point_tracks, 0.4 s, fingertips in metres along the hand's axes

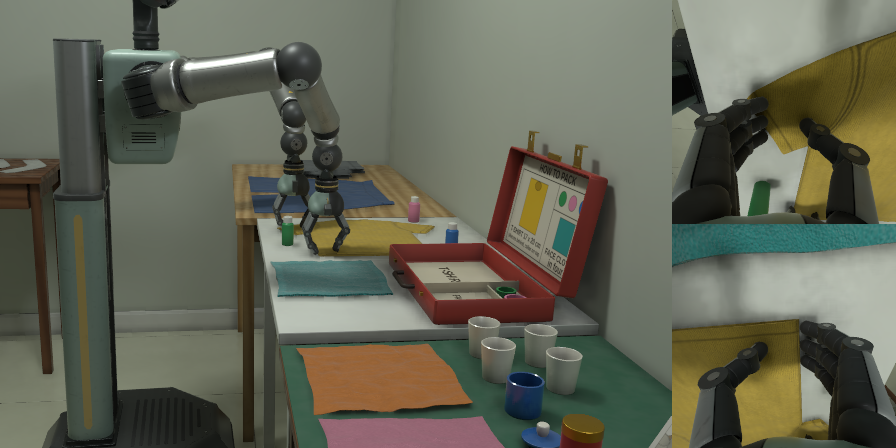R -28 56 1931, -3 97 25, -99 1 -14, 37, tips 0 -28 145, 23 27 147, 0 27 147, -23 27 147. L -124 -3 2158, -2 97 23, 99 -1 15, 36, tips 0 28 145, 23 -26 147, 0 -26 147, -23 -26 147. Base. Camera 1312, 3 -97 -24
0: (325.3, 199.5, 1.901)
1: (335.2, 244.5, 1.934)
2: (313.3, 244.7, 1.927)
3 thumb: (0.000, -0.028, 0.145)
4 index: (0.023, 0.027, 0.147)
5 middle: (0.000, 0.027, 0.147)
6 ring: (-0.023, 0.027, 0.147)
10: (292.6, 181.2, 2.130)
11: (302.0, 221.8, 2.162)
12: (282.6, 222.1, 2.154)
13 thumb: (0.000, 0.028, 0.145)
14 index: (0.023, -0.026, 0.147)
15 middle: (0.000, -0.026, 0.147)
16 ring: (-0.023, -0.026, 0.147)
base: (0.000, 0.000, 0.000)

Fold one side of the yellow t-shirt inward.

0: (325.2, 201.5, 1.902)
1: (335.0, 246.5, 1.936)
2: (313.2, 246.7, 1.928)
3 thumb: (0.000, -0.028, 0.146)
4 index: (0.023, 0.026, 0.146)
5 middle: (0.000, 0.026, 0.146)
6 ring: (-0.023, 0.026, 0.146)
10: (292.3, 182.9, 2.132)
11: (301.7, 223.5, 2.164)
12: (282.2, 223.7, 2.156)
